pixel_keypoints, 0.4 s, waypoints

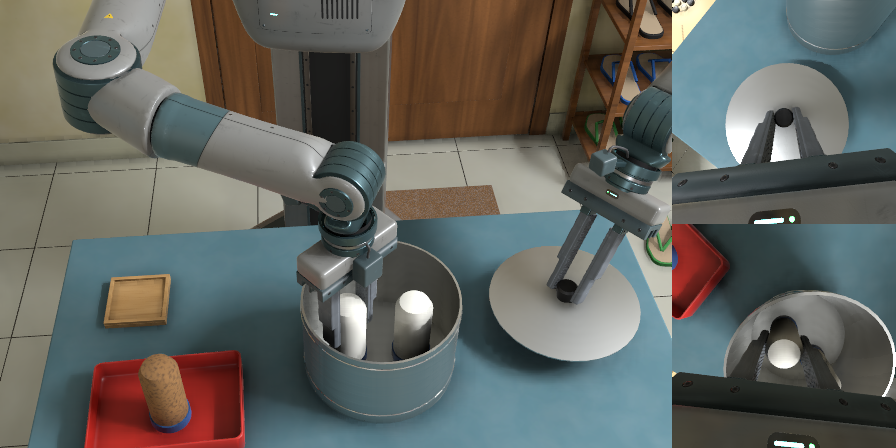R 16 134 1106, 1 70 71, 72 -50 48, 49. L 327 89 1163, -35 86 37, -70 -50 51, 29. Base. Camera 965, -2 -71 -71

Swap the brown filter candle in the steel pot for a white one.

R511561503495669505526632500 L769482500723587493735597506 B500500500
